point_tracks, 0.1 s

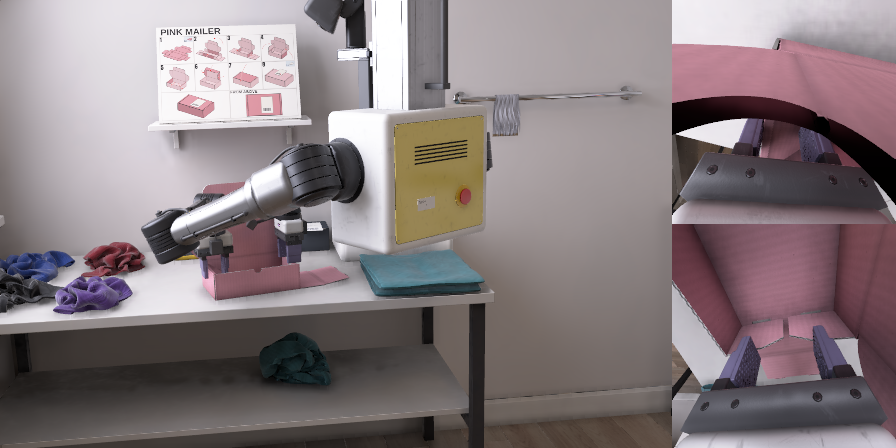R -126 85 2091, 2 98 21, -37 -19 91, 64. L -319 125 2026, 3 98 22, 93 -11 35, 42. Base. Camera 591, -3 -98 -21
0: (287.2, 210.9, 2.066)
1: (293.6, 257.7, 2.053)
2: (283.9, 250.8, 2.130)
10: (210.9, 226.1, 2.000)
11: (225.5, 268.9, 2.037)
12: (202.3, 272.0, 2.015)
base: (0.000, 0.000, 0.000)

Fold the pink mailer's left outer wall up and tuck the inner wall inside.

0: (288.0, 214.1, 2.068)
1: (294.8, 260.8, 2.054)
2: (285.0, 253.9, 2.132)
10: (210.0, 232.1, 2.001)
11: (222.2, 275.2, 2.035)
12: (203.8, 277.7, 2.018)
